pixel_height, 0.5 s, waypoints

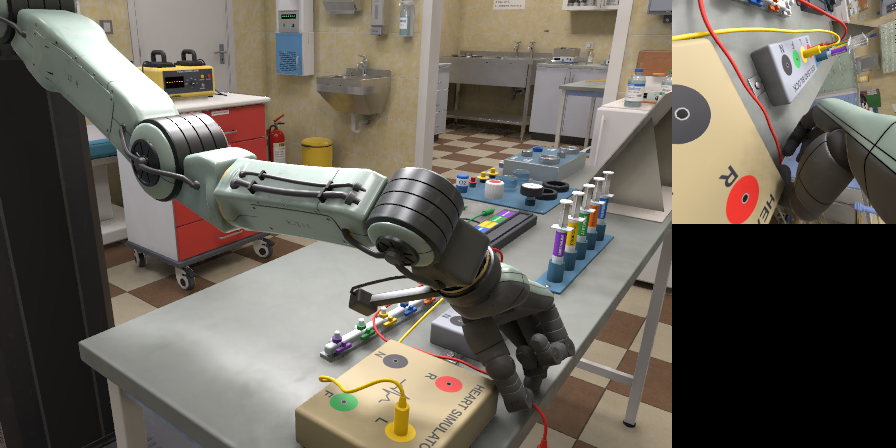R 216 369 490, 40 84 -35, 54 9 83, 6, tips 22 38 129, 24 74 130, 8 52 89, -13 48 80. Base. Camera 375, 0 33 94, 100 -1 0

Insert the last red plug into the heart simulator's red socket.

R534401002500500500496t501505500i501497501m500500500r500500500 B500500500
